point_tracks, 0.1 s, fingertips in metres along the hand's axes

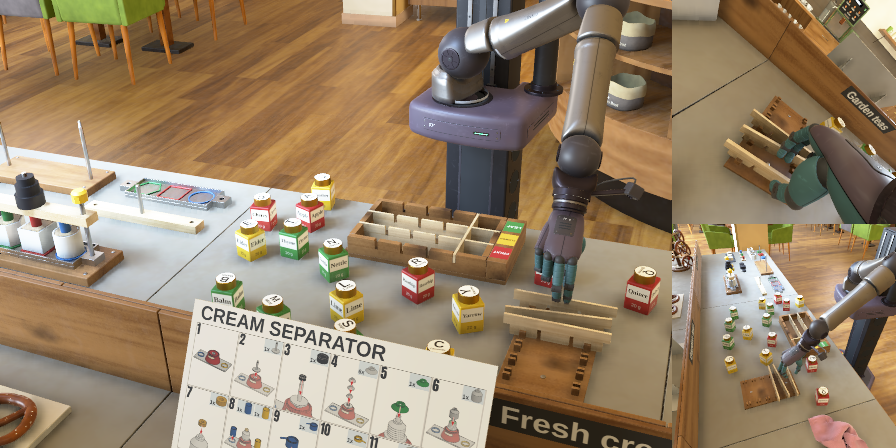R 407 115 1445, 4 88 48, -40 46 -80, 33, tips 15 23 124, 23 70 126, 7 71 125, -10 40 66, -21 39 59. Base. Camera 881, -5 -88 -48
0: (570.8, 229.1, 1.387)
1: (566.4, 280.4, 1.466)
2: (561.2, 295.7, 1.424)
3 thumb: (0.015, 0.023, 0.124)
4 index: (0.023, 0.070, 0.126)
5 middle: (0.007, 0.071, 0.125)
6 ring: (-0.010, 0.040, 0.066)
7 little: (-0.021, 0.039, 0.059)
base: (0.000, 0.000, 0.000)

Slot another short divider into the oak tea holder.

0: (570.5, 234.6, 1.393)
1: (566.2, 286.8, 1.467)
2: (561.8, 299.6, 1.433)
3 thumb: (0.015, 0.028, 0.124)
4 index: (0.024, 0.065, 0.126)
5 middle: (0.007, 0.066, 0.125)
6 ring: (-0.010, 0.041, 0.065)
